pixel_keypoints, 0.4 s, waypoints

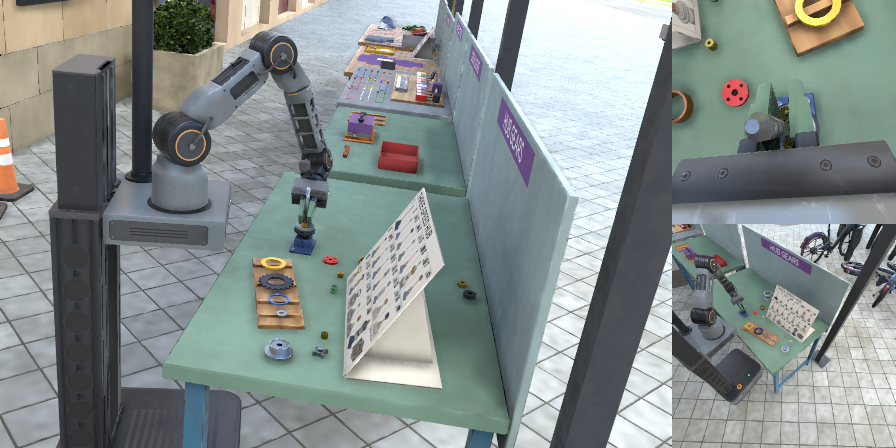R -81 -20 1818, -15 83 -53, -99 -14 5, 12. Base. Camera 1617, 11 -92 -37

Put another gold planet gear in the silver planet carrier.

R476433500478490500460485500
